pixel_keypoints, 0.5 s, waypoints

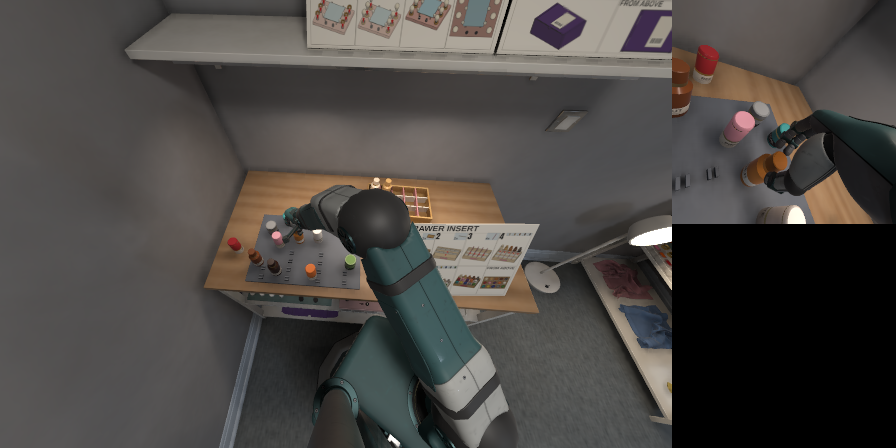R -153 16 865, 0 53 85, -56 -70 44, 37, tips 15 21 124, 24 73 125, 6 73 125. Base. Head 35 58. Camera 850, 0 -53 -85

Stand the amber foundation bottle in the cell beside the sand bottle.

R454479505463512508457500502t500505500i499495500m500495500 B500500500
